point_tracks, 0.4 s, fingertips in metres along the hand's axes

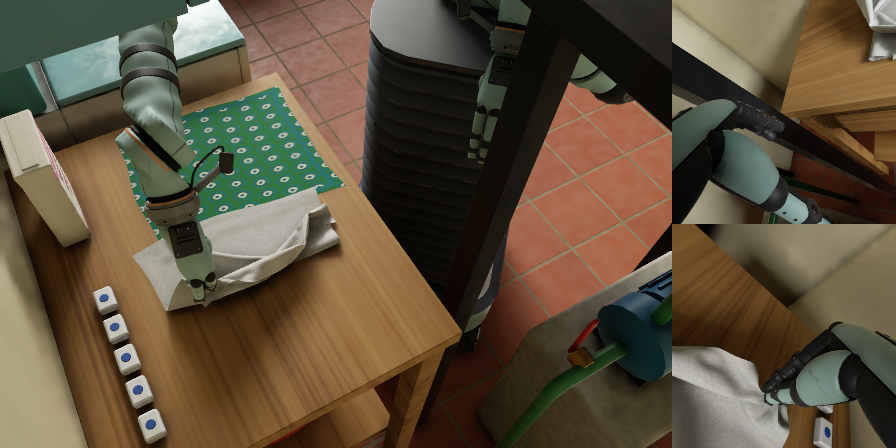R -171 82 809, -2 55 84, 30 80 -52, 0, tips 11 35 106, 17 39 105, 3 41 106. L 206 -132 862, 0 56 83, 28 -79 54, 81, tips 13 10 103, 18 -89 104, 3 -89 105. Camera 783, 0 -56 -83
0: (189.9, 237.1, 0.709)
1: (205.1, 278.4, 0.815)
2: (207.9, 291.3, 0.804)
3 thumb: (0.011, 0.035, 0.106)
4 index: (0.017, 0.039, 0.105)
5 middle: (0.003, 0.041, 0.106)
10: (499.4, 64.1, 0.763)
11: (485.8, 105.5, 0.890)
12: (474.9, 156.2, 0.835)
13 thumb: (0.013, 0.010, 0.103)
14 index: (0.018, -0.089, 0.104)
15 middle: (0.003, -0.089, 0.105)

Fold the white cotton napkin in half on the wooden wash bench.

0: (150.0, 206.3, 0.737)
1: (168.4, 248.6, 0.844)
2: (172.2, 260.4, 0.834)
3 thumb: (0.014, 0.052, 0.100)
4 index: (0.016, 0.032, 0.102)
5 middle: (0.004, 0.034, 0.103)
10: (499.3, 64.3, 0.763)
11: (485.6, 105.8, 0.890)
12: (474.8, 156.4, 0.835)
